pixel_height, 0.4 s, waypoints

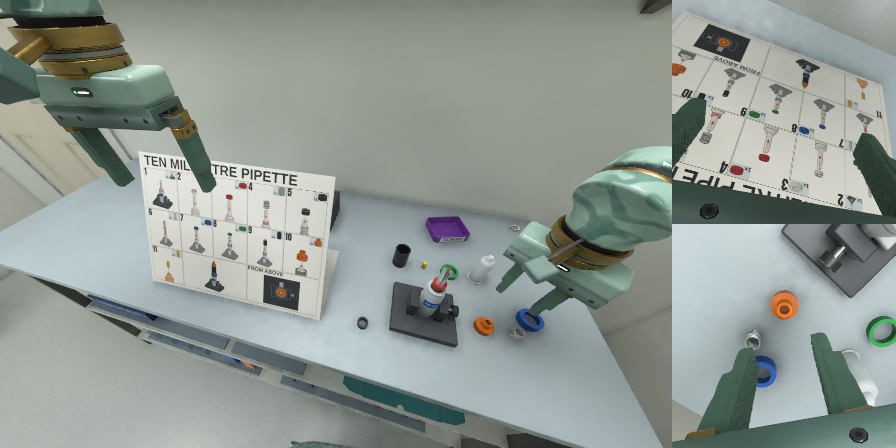R 305 345 180, 1 100 0, -63 0 78, 40. L -228 165 252, 0 100 0, -99 0 11, 110. Base. Camera 485, 0 70 71, 100 0 0

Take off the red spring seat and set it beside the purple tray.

R466260200500500501500 L162177320500500500500 B500500500
